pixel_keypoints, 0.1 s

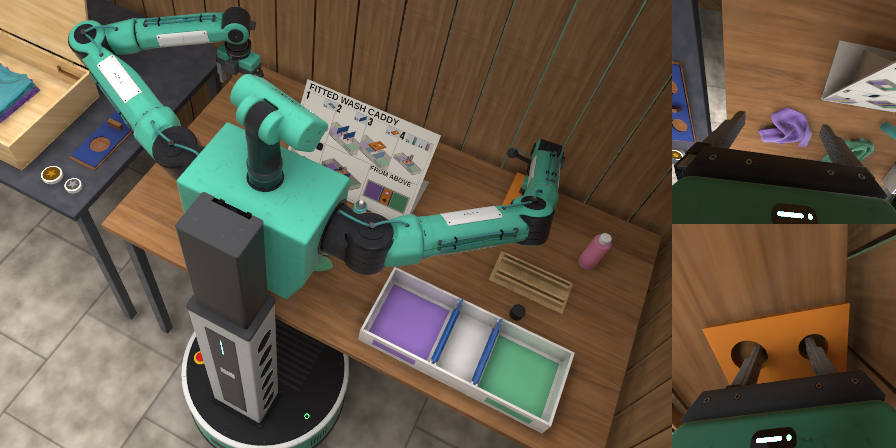R 583 -83 1948, -6 55 83, 47 -72 51, 62. L -268 -391 1775, -7 55 83, 88 43 -21, 110. Base. Camera 1562, 6 -55 -84

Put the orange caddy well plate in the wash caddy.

R698424501681474501690446501 L402243500 B500500500
